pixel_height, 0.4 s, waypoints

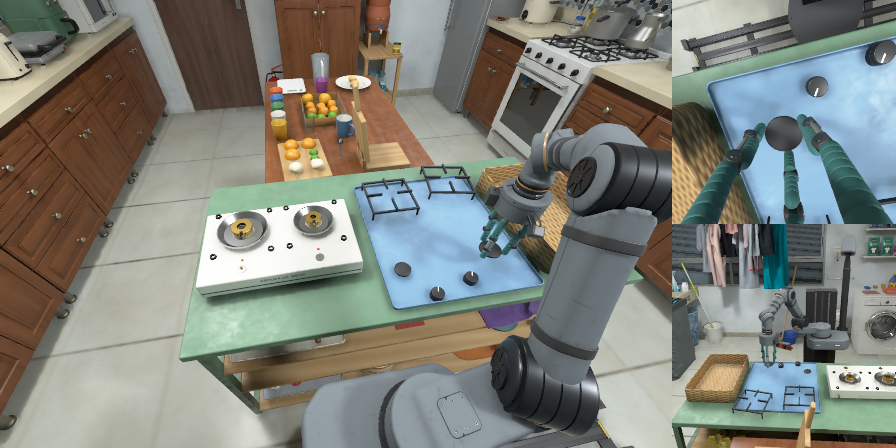R 422 601 478, 0 100 0, -77 0 -64, 56. Base. Head -10 47. Camera 667, 0 73 68, 100 0 0

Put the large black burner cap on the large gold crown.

R440236094499500501495 B500500500
